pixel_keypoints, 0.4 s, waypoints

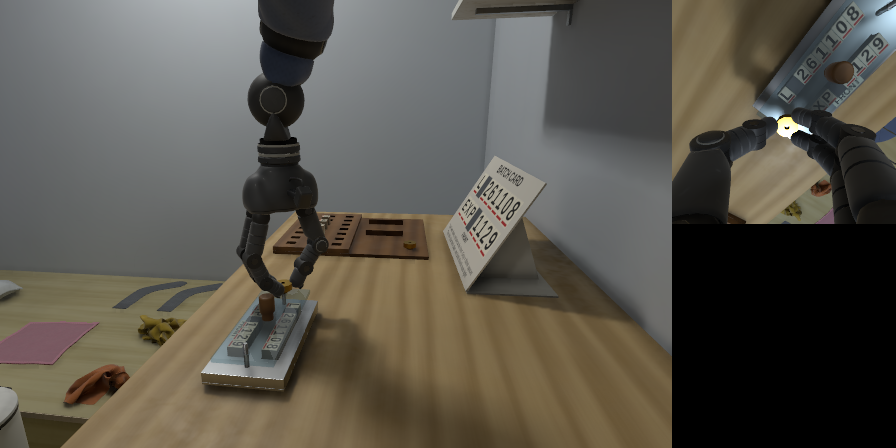R -78 83 659, 1 96 28, -89 14 -43, 15, tips 0 -19 176, 15 18 178, -15 19 178. Base. Camera 1122, -1 -96 -27

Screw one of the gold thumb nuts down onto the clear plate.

R445466497454581481442578513t500507497i500494498m500493498 B500500500
